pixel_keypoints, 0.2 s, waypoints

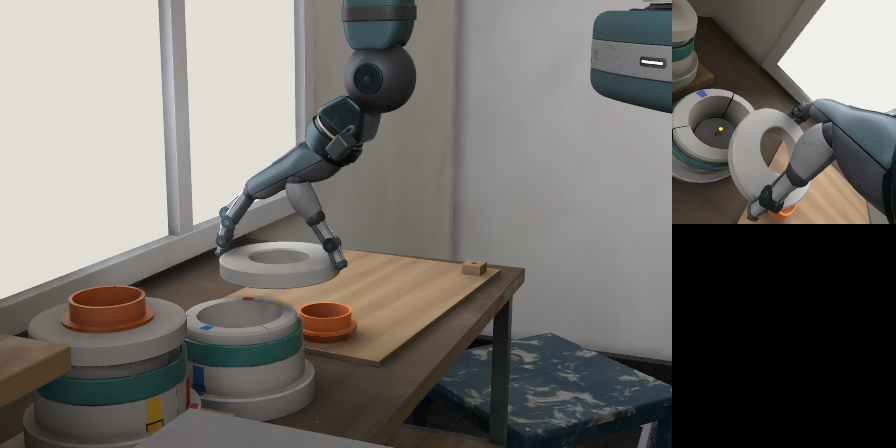R -65 39 1058, -1 97 22, -92 -9 38, 96, tips 15 -27 115, 22 116 118, 4 117 119. Base. Camera 404, 0 -97 -22

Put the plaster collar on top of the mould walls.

R410396441463568447361556435t500525509i498475507m501487503 B500500500
